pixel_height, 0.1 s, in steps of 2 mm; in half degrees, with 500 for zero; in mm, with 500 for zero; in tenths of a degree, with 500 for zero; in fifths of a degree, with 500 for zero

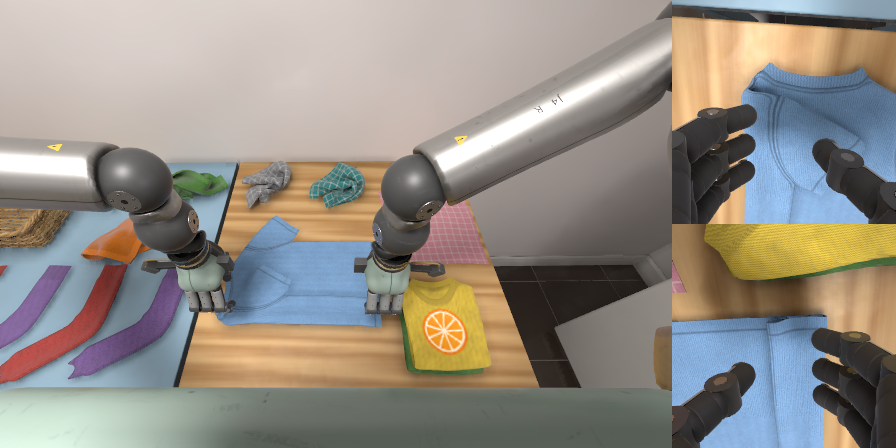R 89 544 216, 0 100 0, -1 0 -100, 40, tips 0 -30 145, 23 28 147, 0 28 146, -23 28 146. L -235 543 219, -1 100 -1, 0 1 100, 40, tips 0 30 145, 23 -28 146, 0 -28 147, -23 -28 146. Base. Head 0 54. Camera 1444, 0 81 58, 100 0 0

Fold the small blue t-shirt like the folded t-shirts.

R378275460499500500501t500500500i500500500m500500500r500501500 L223272460500500500500t500500500i500500500m500500500r500500500 B500500500 E500500
